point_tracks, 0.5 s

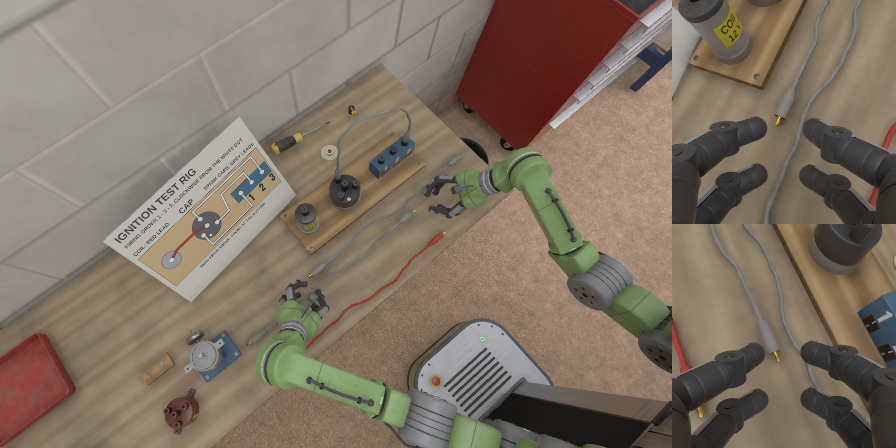R 262 -63 1053, -59 21 78, -26 -96 7, 23, tips 18 -20 146, 18 19 146, -18 19 146, -18 -20 146. L -69 173 975, 13 -35 93, 86 50 7, 23, tips 18 19 147, 18 -20 147, -18 -19 146, -18 19 147. Base. Camera 1099, -2 -32 -95
0: (473.4, 186.1, 0.959)
1: (436.4, 206.8, 1.051)
2: (432.0, 191.2, 1.054)
3: (0.018, -0.020, 0.146)
4: (0.018, 0.019, 0.146)
5: (-0.018, 0.019, 0.146)
6: (-0.018, -0.020, 0.146)
10: (295.9, 322.3, 0.863)
11: (314.3, 298.1, 0.976)
12: (299.1, 289.5, 0.973)
13: (0.018, 0.019, 0.147)
14: (0.018, -0.020, 0.147)
15: (-0.018, -0.019, 0.146)
16: (-0.018, 0.019, 0.147)
base: (0.000, 0.000, 0.000)

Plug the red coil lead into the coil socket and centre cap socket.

0: (464.3, 204.5, 0.938)
1: (441.8, 227.7, 1.044)
2: (433.2, 213.8, 1.049)
4: (0.018, 0.019, 0.147)
5: (-0.018, 0.020, 0.147)
10: (280.4, 349.3, 0.840)
11: (300.4, 339.1, 0.957)
12: (287.5, 326.6, 0.960)
13: (0.018, 0.020, 0.147)
16: (-0.018, 0.020, 0.146)
